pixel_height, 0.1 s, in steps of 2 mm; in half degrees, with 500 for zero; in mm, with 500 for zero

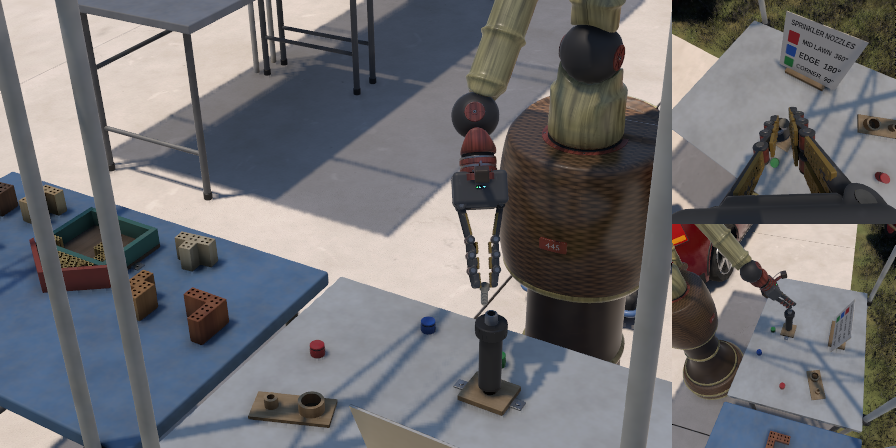R 200 1014 1482, 0 81 -59, -100 0 0, 16. Camera 2070, -3 52 86, 100 5 0

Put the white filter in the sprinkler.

R490279526500500500495
